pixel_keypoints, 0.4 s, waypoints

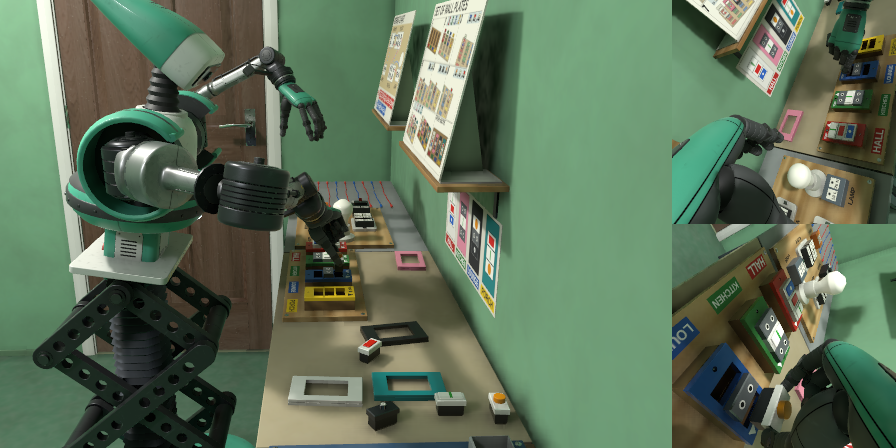R 2 72 1362, 49 83 27, -4 -29 96, 25, tips 14 18 124, 15 72 126, 7 45 63, -10 42 56, -22 41 51. L -102 -240 1637, 2 96 29, -73 -19 65, 96, tips 15 12 123, 21 -106 124, 4 -106 125, -13 -107 122, -28 -104 102. Base. Camera 546, 0 -96 -29

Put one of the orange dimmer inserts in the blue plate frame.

R474487501500557507501549496t501513498i501488498r500500500l501500500 L459297500 B500500500
